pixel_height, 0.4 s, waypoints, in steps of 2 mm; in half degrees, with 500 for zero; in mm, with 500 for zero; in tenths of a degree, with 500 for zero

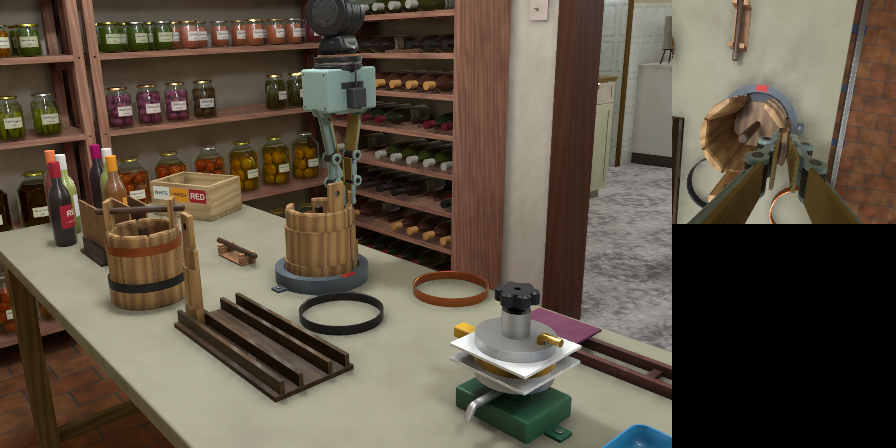R 4 302 1244, 1 100 0, 78 0 62, 11. Base. Camera 1243, -1 28 96, 100 4 0

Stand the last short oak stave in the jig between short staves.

R341203459499500502489 B500500500
